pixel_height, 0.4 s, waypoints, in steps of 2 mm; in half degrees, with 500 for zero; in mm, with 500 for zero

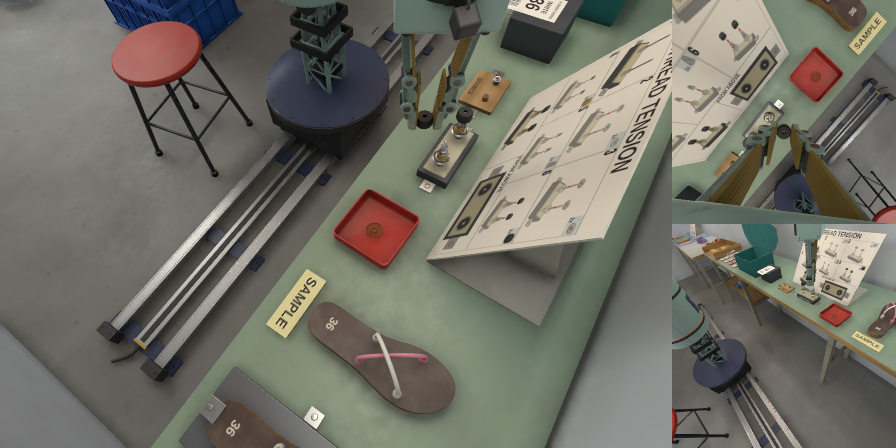R 104 470 434, 0 100 0, -100 0 6, 26. Camera 1381, -6 89 46, 100 7 0

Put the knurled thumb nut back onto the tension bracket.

R448123445500481500489
